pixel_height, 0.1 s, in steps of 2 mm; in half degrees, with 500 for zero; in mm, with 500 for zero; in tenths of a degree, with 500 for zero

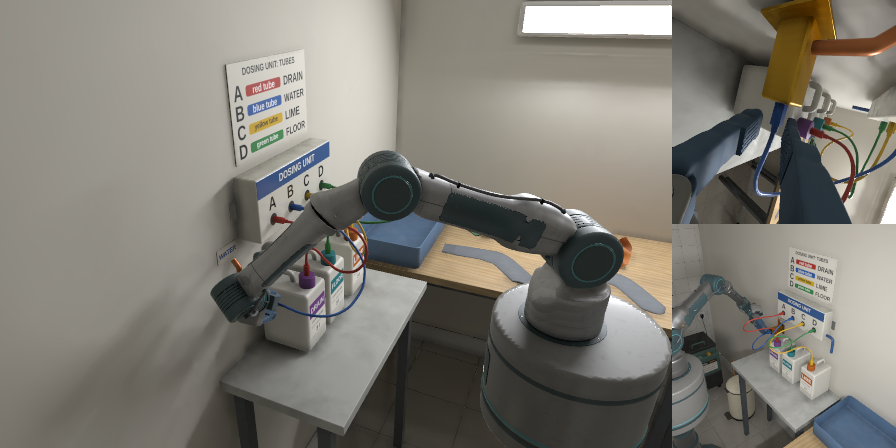R -165 682 1014, 17 56 81, 27 -82 51, 28. Base. Camera 1712, -1 43 90, 100 1 0

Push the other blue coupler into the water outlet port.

R274299525500500500500 B500500500
